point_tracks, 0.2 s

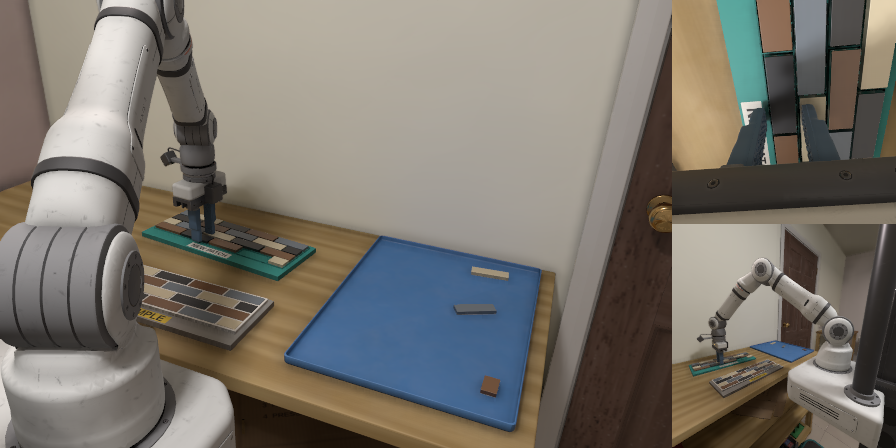R -278 16 1177, -3 91 42, 47 -36 80, 31. Base. Camera 549, 4 -91 -42
0: (198.4, 176.9, 1.126)
1: (194.2, 235.3, 1.156)
2: (210.4, 226.3, 1.198)
base: (0.000, 0.000, 0.000)

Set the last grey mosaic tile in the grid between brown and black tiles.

0: (198.1, 172.6, 1.121)
1: (193.8, 231.3, 1.151)
2: (210.1, 222.4, 1.192)
base: (0.000, 0.000, 0.001)
